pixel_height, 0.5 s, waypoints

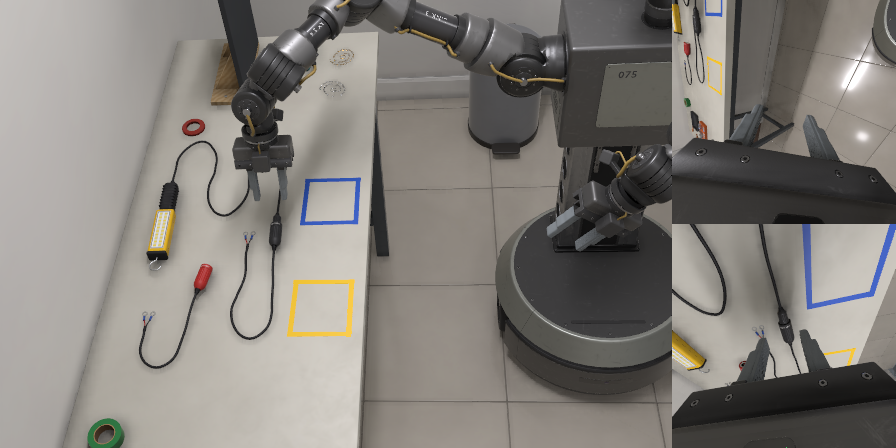R -264 1257 1152, -1 97 -24, 100 0 -3, 44. L 287 1224 967, -60 79 7, 79 61 -4, 57. Camera 1348, -8 76 64, 99 10 0

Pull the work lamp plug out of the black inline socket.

R272203059500500500500 L565245097
